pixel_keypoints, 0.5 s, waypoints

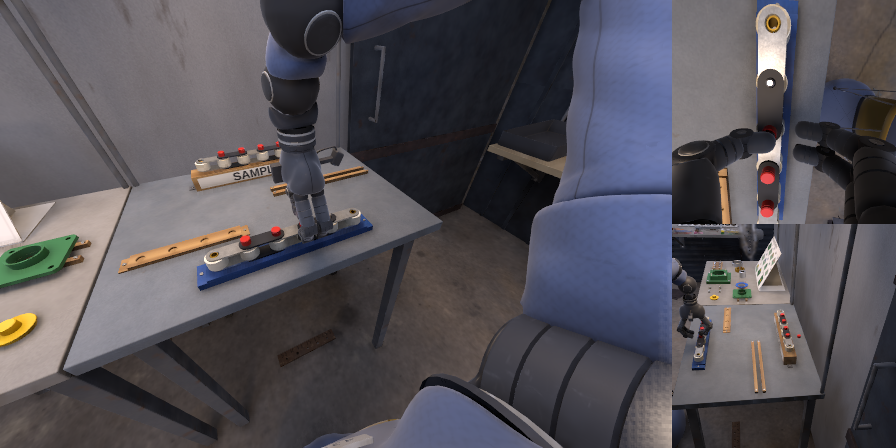R -64 6 483, -1 76 65, 44 59 -68, 20, tips 0 -21 154, 15 22 160, -15 22 160. Base. Camera 385, 0 -77 -64

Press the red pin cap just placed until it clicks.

R465431506466496508474515499t500495508i500500500m500500500 B500500500
